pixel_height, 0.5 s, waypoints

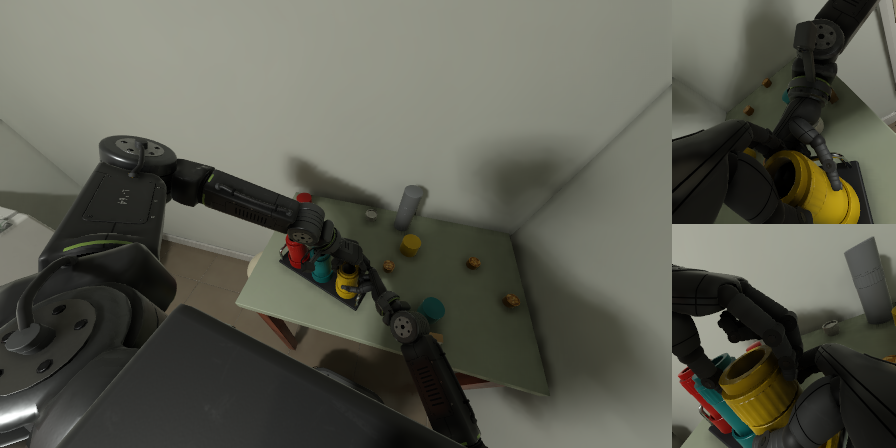R 35 585 276, -89 34 29, 31 0 95, 51, tips 13 5 105, 20 69 105, 5 70 105, -8 36 47, -18 35 43. L 33 544 273, -1 100 -1, -100 -1 4, 52, tips 12 -7 105, 20 -72 105, 5 -72 105, -8 -33 50, -17 -33 45. Base. Head 23 52. Camera 676, 0 78 62, 100 0 0

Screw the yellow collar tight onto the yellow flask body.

R348275091500500500485t503529495i498487498m500487497r500499500l501499501 L348268133500614498485t502477497i499512499m500513498r500499498l500499498 B500500500
